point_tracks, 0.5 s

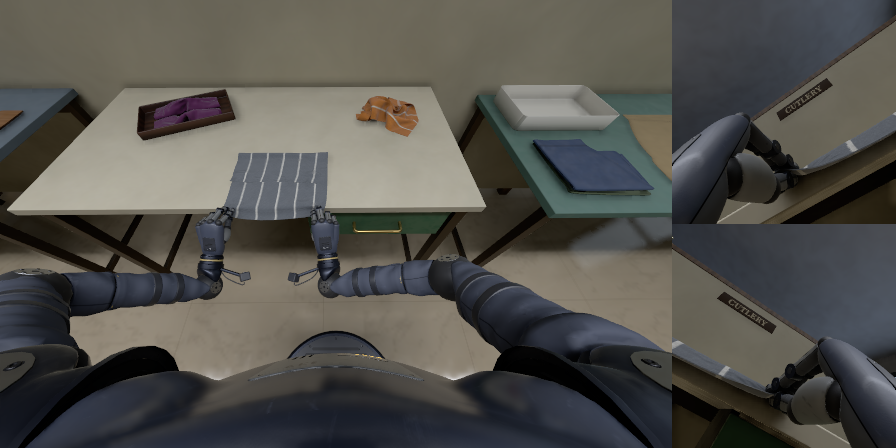R -58 -38 689, -13 -71 70, -3 -70 -71, 0, tips 17 42 125, 27 49 125, 6 47 125, -10 40 58, -21 40 53. L -326 -37 687, 7 -71 70, -2 70 71, 0, tips 14 -40 125, 22 -48 125, 7 -48 126, -9 -40 58, -21 -39 53. Base. Head 0 57. Camera 1402, 0 -54 -84
0: (319.4, 240.1, 0.605)
1: (316.5, 212.9, 0.696)
2: (315.9, 208.1, 0.681)
3: (0.017, 0.042, 0.125)
4: (0.027, 0.049, 0.125)
5: (0.006, 0.047, 0.125)
6: (-0.010, 0.040, 0.058)
7: (-0.021, 0.040, 0.053)
10: (210.7, 240.9, 0.603)
11: (229.7, 213.3, 0.694)
12: (227.6, 208.4, 0.679)
13: (0.014, -0.040, 0.125)
14: (0.022, -0.048, 0.125)
15: (0.007, -0.048, 0.126)
16: (-0.009, -0.040, 0.058)
17: (-0.021, -0.039, 0.053)
base: (0.000, 0.000, 0.000)
head: (0.000, 1.001)

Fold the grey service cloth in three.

0: (318.8, 225.6, 0.578)
1: (316.3, 206.8, 0.683)
2: (315.6, 200.8, 0.672)
3: (0.019, 0.072, 0.111)
4: (0.019, 0.035, 0.119)
5: (0.005, 0.036, 0.118)
6: (-0.010, 0.043, 0.056)
7: (-0.022, 0.042, 0.051)
10: (204.1, 226.5, 0.575)
11: (227.5, 207.3, 0.681)
12: (225.9, 201.4, 0.670)
13: (0.019, -0.070, 0.111)
14: (0.019, -0.033, 0.118)
15: (0.004, -0.033, 0.117)
16: (-0.010, -0.041, 0.056)
17: (-0.021, -0.040, 0.052)
